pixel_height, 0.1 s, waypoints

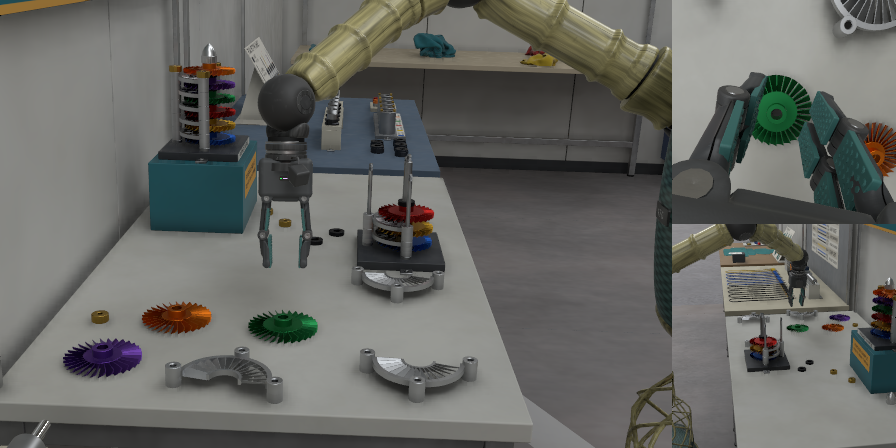R -65 441 1235, 2 98 -21, -100 1 -3, 41. Base. Camera 579, 1 30 95, 100 -3 0

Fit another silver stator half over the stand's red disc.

R267275119490513502497 B500500500
